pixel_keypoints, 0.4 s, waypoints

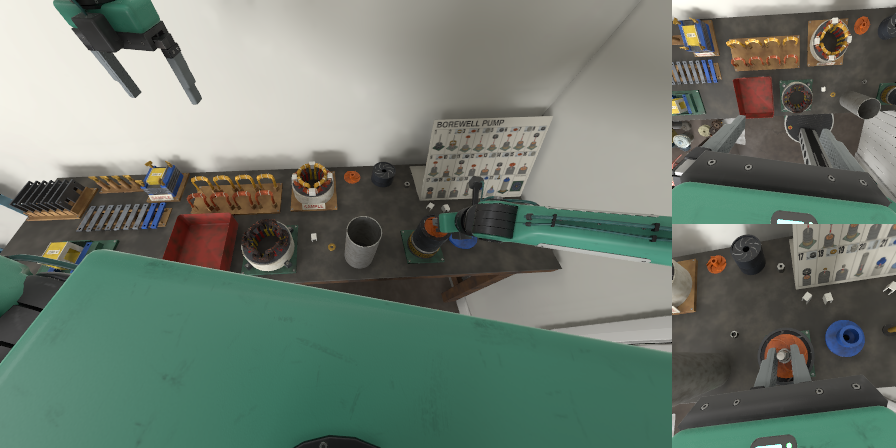R 311 -8 664, -5 -1 100, 99 -9 5, 20. L -307 -233 395, 0 50 86, 98 15 -9, 110. Base. Camera 750, 0 -50 -86

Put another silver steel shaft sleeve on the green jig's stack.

R629494500595496499612494500 L265162500 B500500500
